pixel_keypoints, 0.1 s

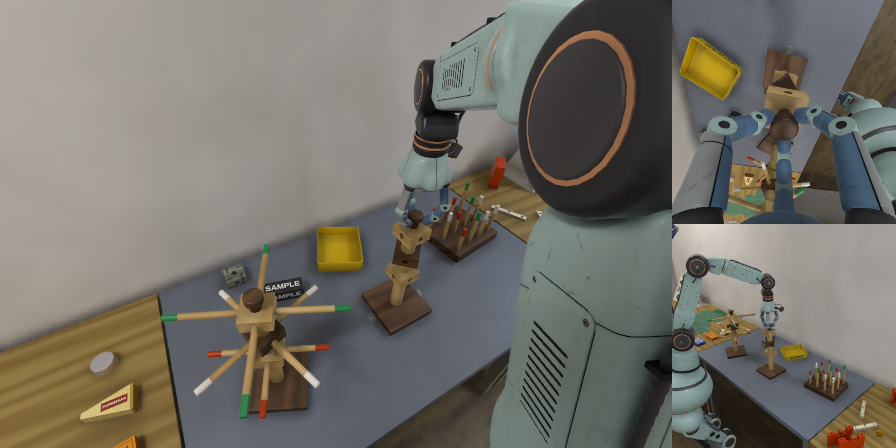R 159 -16 632, 0 74 67, 20 66 -73, 27, tips 0 -21 147, 19 10 147, -19 11 146. Base. Head -29 42. Camera 730, 0 -74 -67

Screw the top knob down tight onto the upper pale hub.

R589410500574479492581495508t500503499i496498498m504498498 E501500
